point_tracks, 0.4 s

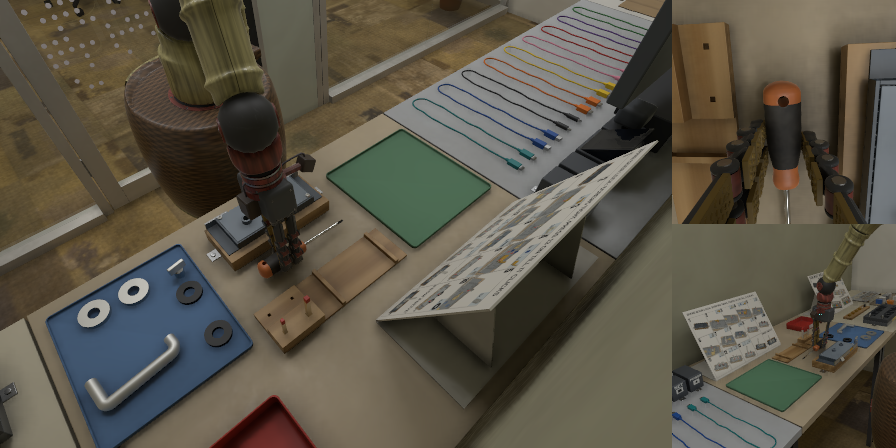R -98 52 755, 8 69 72, -66 -51 56, 31. Base. Camera 1479, -1 -63 -77
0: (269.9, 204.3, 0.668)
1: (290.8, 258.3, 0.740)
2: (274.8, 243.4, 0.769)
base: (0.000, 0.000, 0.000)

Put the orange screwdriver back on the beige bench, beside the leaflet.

0: (276.2, 188.4, 0.587)
1: (300.3, 246.8, 0.664)
2: (281.3, 236.4, 0.684)
